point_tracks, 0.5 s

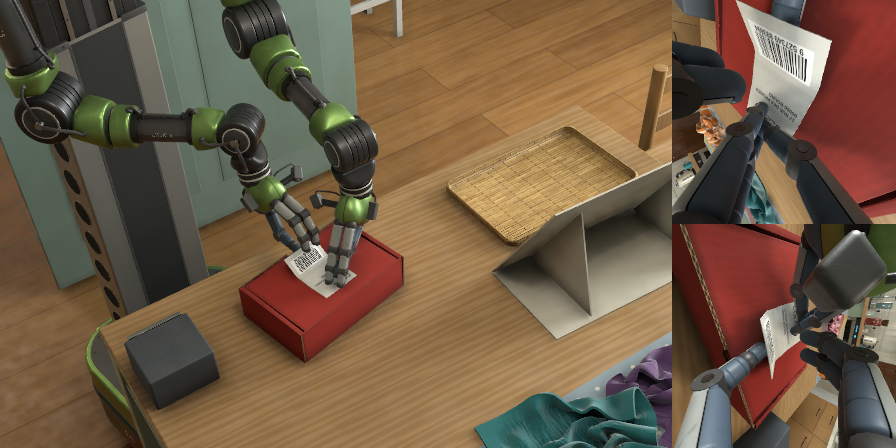R -59 38 1697, 59 81 -2, 37 -30 -88, 34, tips 0 -26 146, 12 26 147, -12 25 146. L 12 84 1694, -18 98 10, 41 -2 91, 0, tips 0 -24 140, 12 -26 158, -12 -26 158. Base. Camera 1293, -7 -73 -68
0: (262.9, 190.4, 1.700)
1: (297.1, 248.2, 1.721)
2: (307.6, 239.9, 1.673)
3: (0.000, -0.026, 0.146)
4: (0.012, 0.026, 0.147)
5: (-0.012, 0.025, 0.146)
10: (354.2, 204.1, 1.682)
11: (344.0, 269.2, 1.703)
12: (339.5, 269.9, 1.685)
13: (0.000, -0.024, 0.140)
14: (0.012, -0.026, 0.158)
15: (-0.012, -0.026, 0.158)
base: (0.000, 0.000, 0.000)

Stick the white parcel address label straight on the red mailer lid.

0: (241.6, 180.3, 1.713)
1: (276.9, 237.3, 1.732)
2: (286.2, 228.2, 1.686)
3: (0.000, -0.025, 0.146)
4: (0.012, 0.026, 0.146)
10: (354.0, 205.5, 1.683)
11: (343.9, 270.4, 1.705)
12: (339.5, 271.3, 1.687)
13: (0.000, -0.033, 0.134)
14: (0.012, -0.007, 0.154)
15: (-0.012, -0.019, 0.157)
